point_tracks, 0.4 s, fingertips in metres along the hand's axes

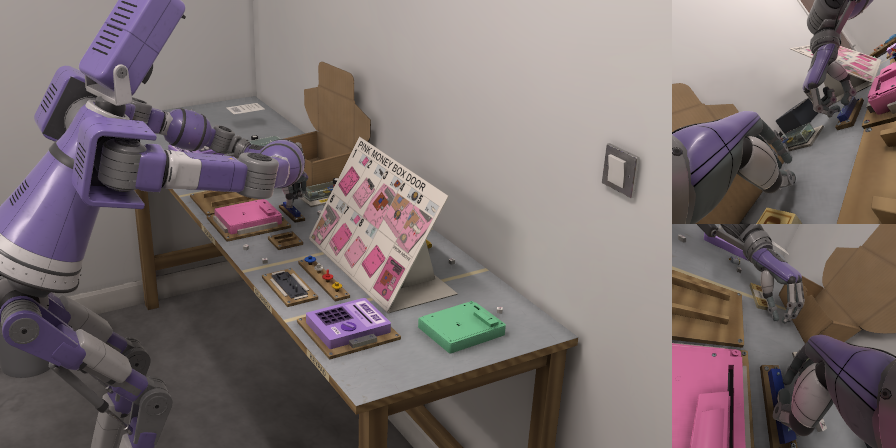R -124 -50 2626, 0 90 44, 15 -43 89, 1, tips 17 35 106, 18 59 108, 6 43 74, -10 41 66. L -164 -127 2770, 54 82 17, -76 39 51, 11, tips 15 -34 125, 21 -60 125, 1 -61 127, -13 -60 122. Base. Camera 1122, 0 -90 -44
0: (289.8, 165.4, 2.574)
1: (290.2, 206.6, 2.617)
2: (291.7, 203.4, 2.636)
3 thumb: (0.017, 0.035, 0.106)
4 index: (0.018, 0.059, 0.108)
5 middle: (0.006, 0.043, 0.074)
6 ring: (-0.010, 0.041, 0.066)
10: (256.9, 146.0, 2.749)
11: (275.5, 182.2, 2.778)
12: (283.3, 177.8, 2.762)
13 thumb: (0.015, -0.034, 0.125)
14 index: (0.021, -0.060, 0.125)
15 middle: (0.001, -0.061, 0.127)
16 ring: (-0.013, -0.060, 0.122)
base: (0.000, 0.000, 0.000)

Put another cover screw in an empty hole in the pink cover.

0: (289.5, 165.2, 2.575)
1: (289.8, 206.4, 2.618)
2: (291.3, 203.3, 2.637)
4 index: (0.018, 0.058, 0.108)
5 middle: (0.007, 0.043, 0.074)
10: (256.9, 146.0, 2.749)
11: (275.5, 182.2, 2.778)
12: (283.4, 177.7, 2.762)
16 ring: (-0.012, -0.060, 0.122)
